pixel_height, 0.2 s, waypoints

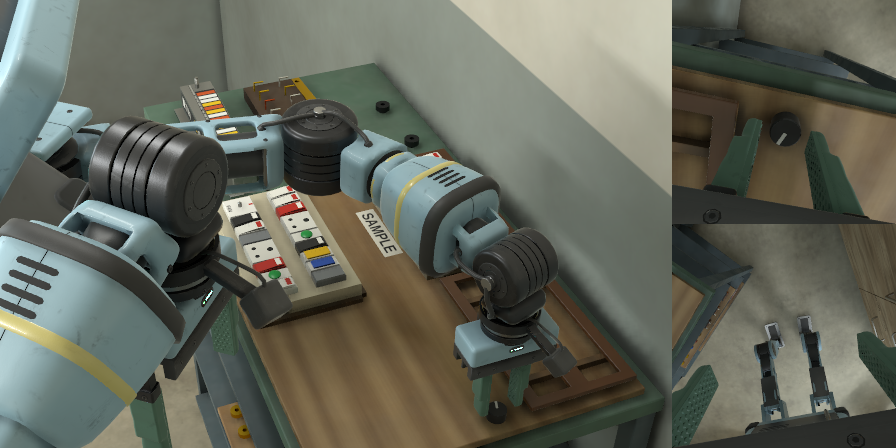R -123 575 540, 0 100 0, -34 0 -94, 110. L 185 891 816, 0 100 -1, -94 -1 -35, 36. Base. Camera 934, -1 60 80, 100 2 0

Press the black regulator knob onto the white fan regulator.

R192389359 L497404031 B500500500
